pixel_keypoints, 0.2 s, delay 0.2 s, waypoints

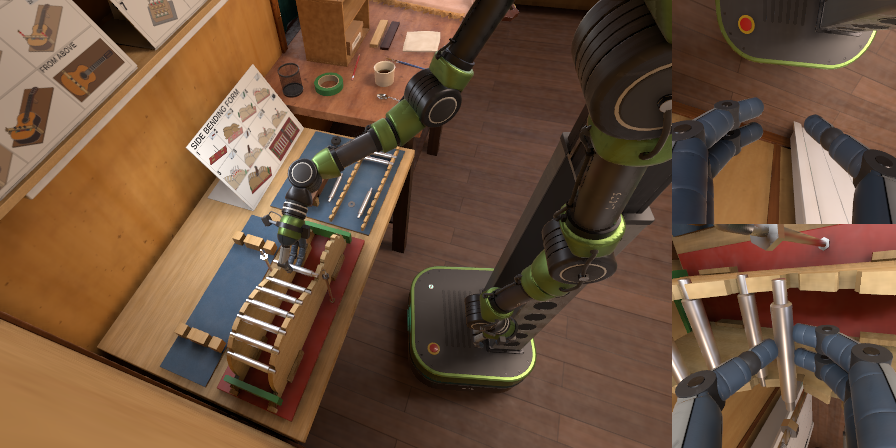R -114 107 1001, -6 84 54, 37 -48 79, 9, tips 0 -13 143, 12 14 145, -12 14 146. L 455 347 1147, 10 56 82, 99 2 -14, 34, tips 0 26 146, 12 -25 147, -12 -25 147. Base. Camera 1846, -10 -55 -83

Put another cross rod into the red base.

R455510517453569521457563513t500521490i500481492m500479491 L662653500662674500640672501t500500500i500500500m500500500 B499500500
